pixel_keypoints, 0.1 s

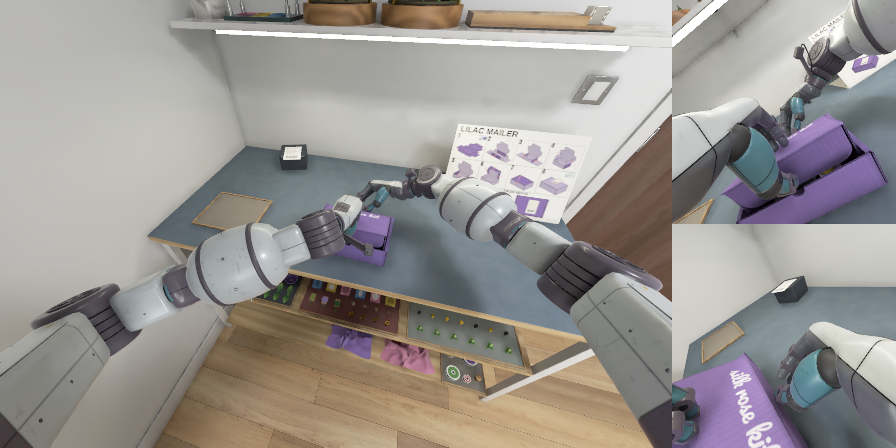R 86 -52 867, -70 70 15, -42 -57 71, 10, tips 21 43 153, 30 73 154, 6 73 154. L 45 7 724, 11 39 91, -27 90 -35, 50, tips 21 -23 153, 29 -92 155, 6 -94 155. Base. Head 0 45. Camera 1446, 0 -71 -71

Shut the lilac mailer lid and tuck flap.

R547441500524479505522475496t500500500i500500500m500500500 L513474502512515502517491497t500497499i500499499m500504498 E499500
